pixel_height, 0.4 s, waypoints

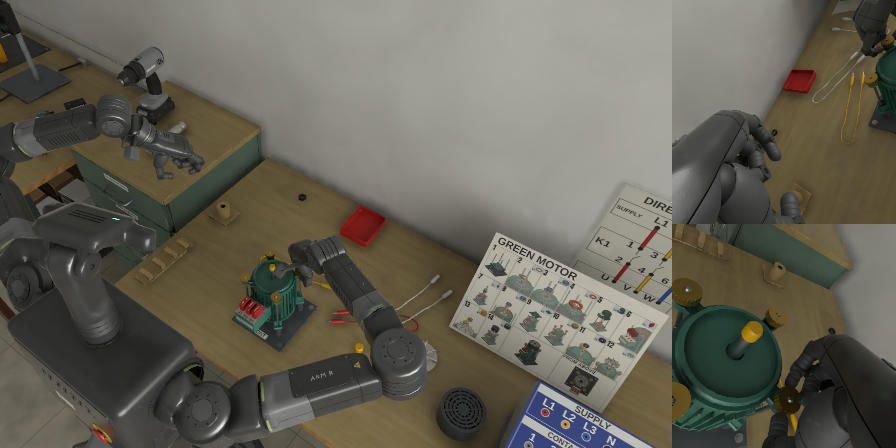R -35 1053 756, 0 100 0, -44 0 90, 15, tips 17 26 106, 18 68 107, 7 44 74, -10 41 66, -22 39 60. L -332 873 908, 0 100 1, -94 1 -35, 20, tips 17 -22 106, 17 -72 108, 6 -43 74, -10 -40 66, -22 -39 60. Base. Camera 1225, 4 75 66, 100 -5 0

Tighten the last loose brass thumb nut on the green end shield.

R299273172500500500485t500507498i501490497m500500499r500500499l501500499 L181176352500500500501t500501500i500499500m500500499r500500500l500500500 B500500500
